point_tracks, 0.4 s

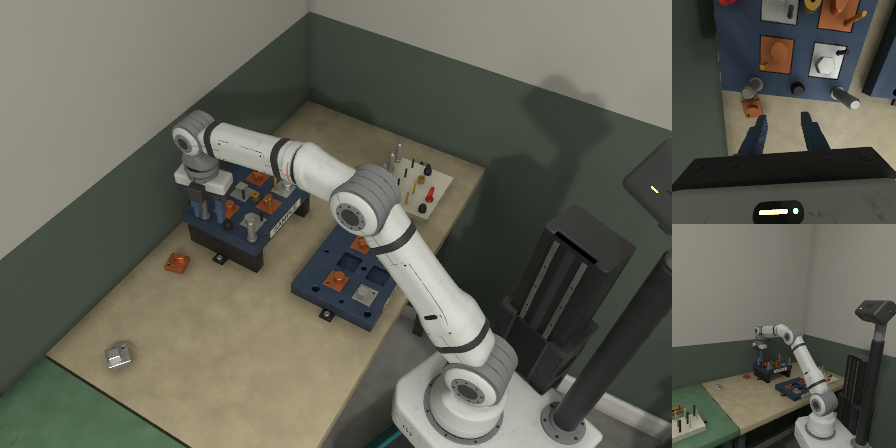R -275 -23 1318, -4 67 74, 95 26 -19, 44. Base. Camera 1142, 4 -67 -74
0: (202.0, 172.0, 1.229)
1: (195.8, 208.7, 1.324)
2: (222.3, 216.1, 1.312)
base: (0.000, 0.000, 0.000)

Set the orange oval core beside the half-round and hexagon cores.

0: (171.9, 196.2, 1.272)
1: (167.5, 230.6, 1.365)
2: (193.7, 237.0, 1.355)
